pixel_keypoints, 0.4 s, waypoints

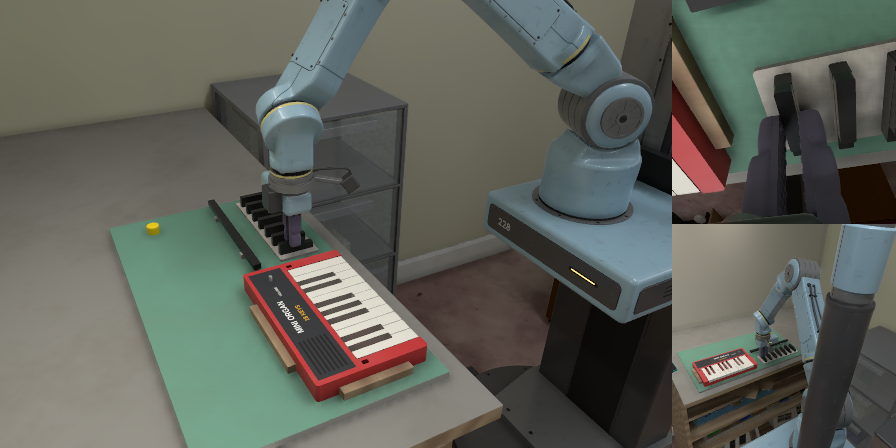R -67 20 920, -1 87 50, -46 -45 77, 9. Base. Camera 514, 0 -87 -49

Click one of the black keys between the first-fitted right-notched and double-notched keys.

R454412499460520503454512495 B500500500
